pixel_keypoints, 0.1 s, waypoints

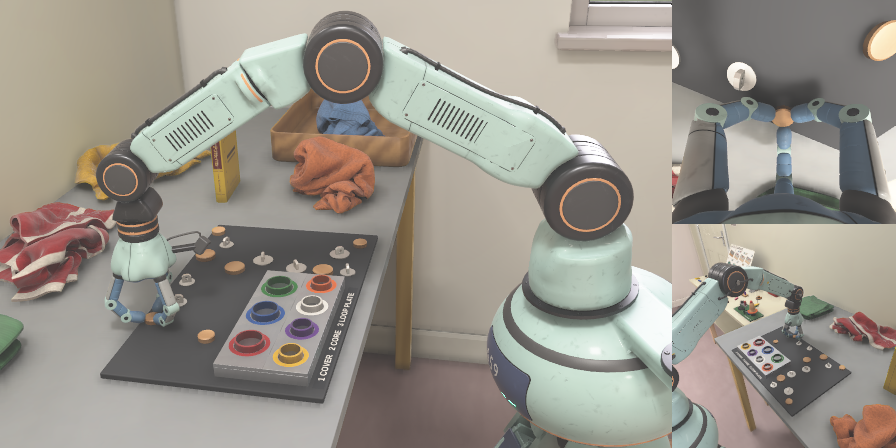R -288 149 1127, 3 90 43, -21 43 -88, 20, tips 0 -19 133, 15 8 133, -16 9 133. Base. Camera 633, -3 -90 -44

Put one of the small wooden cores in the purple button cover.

R306536498321629493314643504t500502498i497498497m505497497 B501499500
